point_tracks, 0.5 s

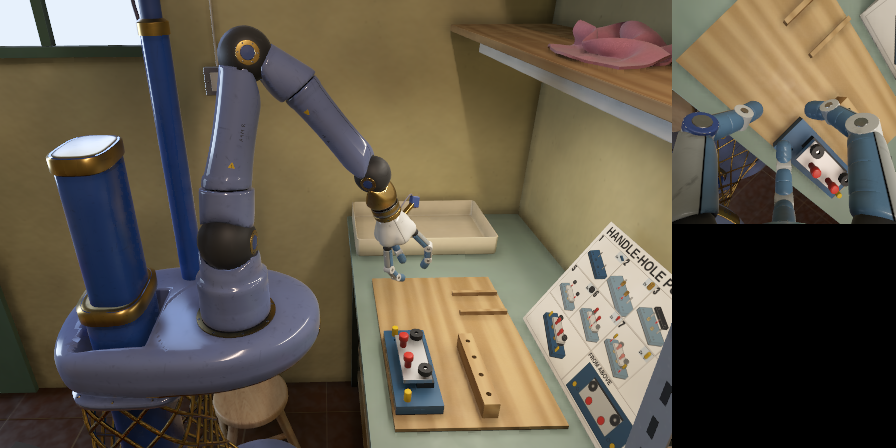R 164 94 1105, 36 77 53, 33 42 -84, 50, tips 0 -33 147, 28 16 147, -29 16 146. Base. Camera 744, -1 -89 -45
0: (391.5, 223.9, 1.041)
1: (400.7, 257.1, 1.134)
2: (414.8, 272.4, 1.075)
3: (0.000, -0.033, 0.147)
4: (0.028, 0.016, 0.147)
5: (-0.029, 0.016, 0.146)
base: (0.000, 0.000, 0.000)

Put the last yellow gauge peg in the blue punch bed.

done
